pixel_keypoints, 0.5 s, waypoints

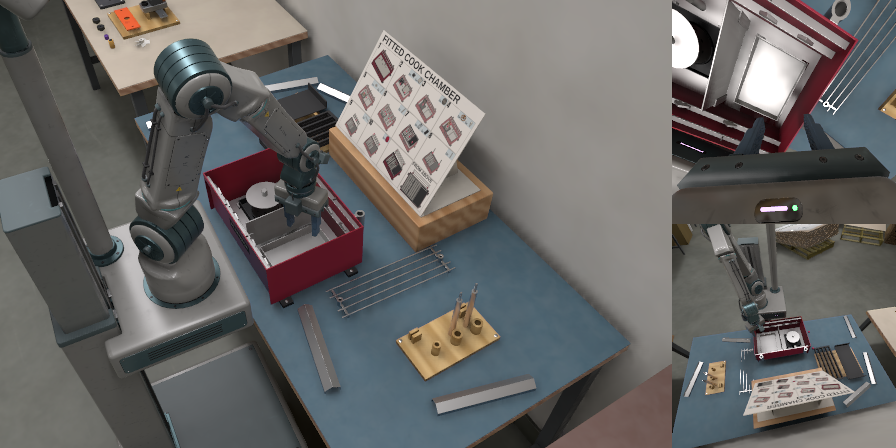R -76 3 1440, 0 67 74, 89 34 -31, 56. Base. Camera 1252, 0 -68 -74

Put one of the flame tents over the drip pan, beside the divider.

R477536451462589445497586464
